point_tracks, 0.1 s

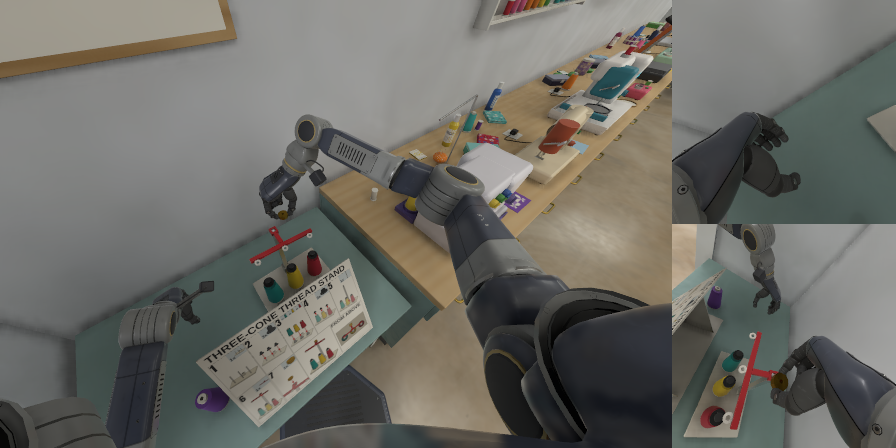R -149 -29 617, -1 62 79, -93 28 -23, 12, tips 15 27 124, 16 63 125, 7 45 63, -10 43 56, -22 42 51. L -401 240 620, 0 62 78, 70 56 -45, 50, tips 15 -15 124, 21 -79 126, 4 -79 125, -12 -80 122, -27 -82 109. Base. Camera 823, 0 -62 -78
0: (271.8, 178.9, 0.522)
1: (286.8, 211.1, 0.620)
2: (275.3, 214.1, 0.613)
3: (0.015, 0.027, 0.124)
4: (0.016, 0.063, 0.125)
5: (0.007, 0.045, 0.063)
6: (-0.010, 0.043, 0.056)
7: (-0.022, 0.042, 0.051)
10: (164.1, 293.5, 0.526)
11: (195.4, 319.3, 0.604)
12: (185.1, 300.8, 0.635)
13: (0.015, -0.015, 0.124)
14: (0.021, -0.079, 0.126)
15: (0.004, -0.079, 0.125)
16: (-0.012, -0.080, 0.122)
17: (-0.027, -0.082, 0.109)
base: (0.000, 0.000, 0.000)

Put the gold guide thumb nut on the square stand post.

0: (258.7, 185.2, 0.539)
1: (272.9, 215.7, 0.636)
2: (265.9, 218.0, 0.631)
3: (0.017, 0.037, 0.122)
4: (0.017, 0.054, 0.123)
6: (-0.010, 0.042, 0.057)
7: (-0.021, 0.041, 0.051)
10: (164.0, 293.6, 0.526)
11: (195.3, 319.5, 0.604)
12: (184.9, 301.0, 0.636)
13: (0.015, -0.014, 0.124)
